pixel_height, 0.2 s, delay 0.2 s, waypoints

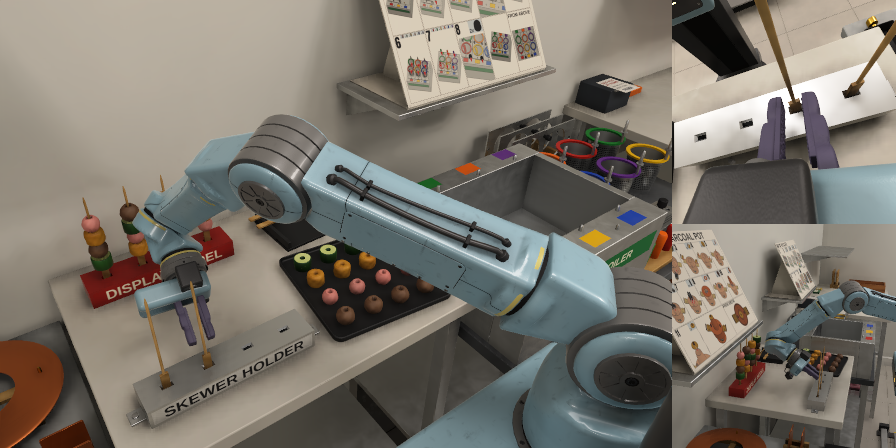R -188 583 563, 40 48 -78, -89 0 -46, 15. Base. Camera 669, 0 57 82, 100 0 0

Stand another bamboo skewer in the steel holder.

R220291106532483535500
